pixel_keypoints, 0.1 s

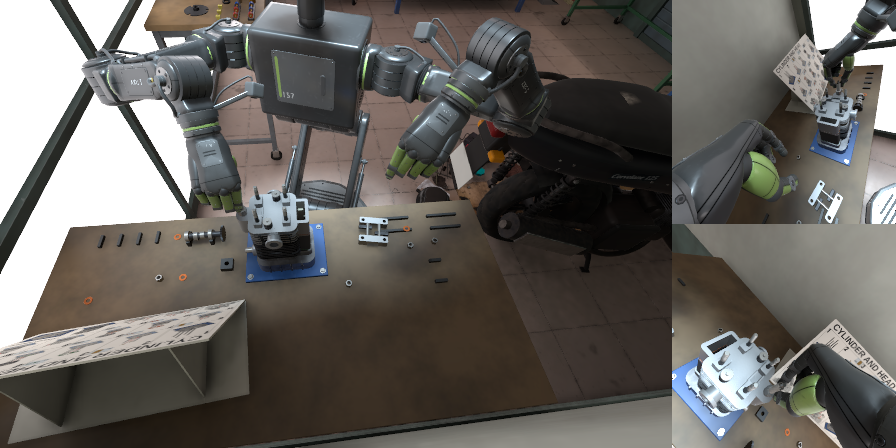R -192 -40 599, -4 56 83, 37 78 -51, 0, tips 13 36 125, 16 55 125, 6 45 70, -10 42 62, -21 40 56. L 111 -105 564, -25 42 87, 56 -68 48, 17, tips 15 -24 125, 15 -69 125, 6 -43 75, -10 -40 66, -21 -39 60. Base. Camera 1498, 3 -55 -83

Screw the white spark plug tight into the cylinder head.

R385398501400460503403475498t501496500i501505500m500500499l500500499 L595342500565402503555422498t500499499i500500500m500500500r500500500l500500500 B500500500
